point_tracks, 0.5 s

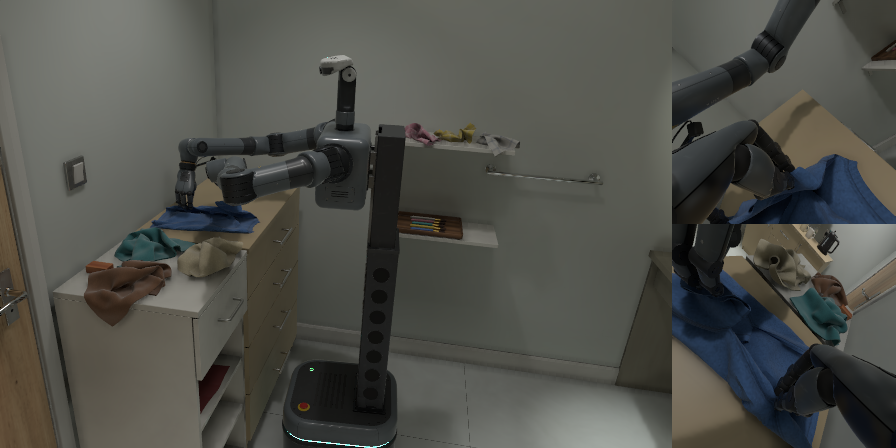R -566 -73 2044, -10 80 60, -7 59 -80, 0, tips 16 41 125, 24 53 125, 6 52 126, -13 47 121. L -382 -87 1989, -3 80 60, -7 59 -80, 0, tips 15 -38 124, 24 -51 125, 6 -52 125, -13 -47 121. Base. Camera 1735, 5 -92 -38
0: (186.7, 178.0, 1.973)
1: (189.5, 202.8, 2.052)
2: (188.0, 205.7, 2.036)
3: (0.016, 0.041, 0.125)
4: (0.024, 0.053, 0.125)
5: (0.006, 0.052, 0.126)
6: (-0.013, 0.047, 0.121)
10: (230.6, 172.5, 1.918)
11: (232.9, 201.3, 1.981)
12: (234.1, 198.3, 1.997)
13: (0.015, -0.038, 0.124)
14: (0.024, -0.051, 0.125)
15: (0.006, -0.052, 0.125)
16: (-0.013, -0.047, 0.121)
base: (0.000, 0.000, 0.000)

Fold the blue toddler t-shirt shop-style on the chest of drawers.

0: (185.5, 182.2, 1.958)
1: (188.4, 205.7, 2.043)
2: (186.9, 208.9, 2.028)
3: (0.019, 0.066, 0.115)
4: (0.023, 0.041, 0.120)
5: (0.006, 0.042, 0.121)
6: (-0.013, 0.048, 0.121)
10: (227.9, 184.6, 1.894)
11: (230.8, 212.2, 1.965)
12: (232.0, 208.8, 1.980)
13: (0.019, -0.062, 0.115)
14: (0.023, -0.037, 0.119)
15: (0.006, -0.045, 0.122)
